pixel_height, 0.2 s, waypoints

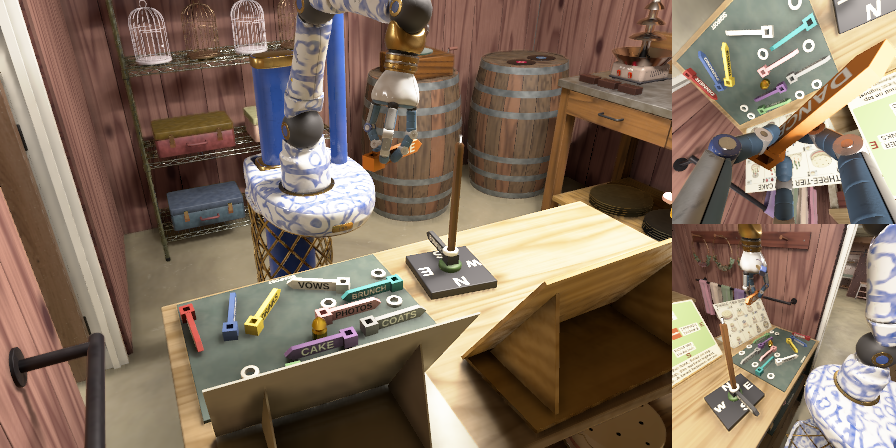R 80 352 913, -18 96 -19, 78 2 -63, 25, tips 0 -13 148, 14 12 148, -26 15 147. Base. Camera 731, -2 48 88, 100 4 0

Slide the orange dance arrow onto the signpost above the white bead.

R424129403500526500485t500514493i496491497m504492497 B501500500
